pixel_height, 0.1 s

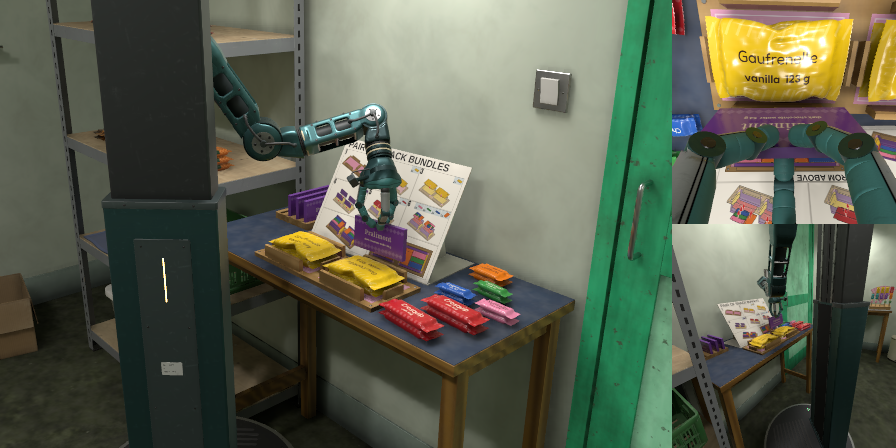R 105 584 1604, -1 100 -2, -23 2 97, 14, tips 0 -14 151, 12 7 151, -16 9 152. Base. Camera 730, 0 34 94, 100 -1 0

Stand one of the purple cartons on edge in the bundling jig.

R380224145502503500486t500503499i496498498m508495496 B500500500
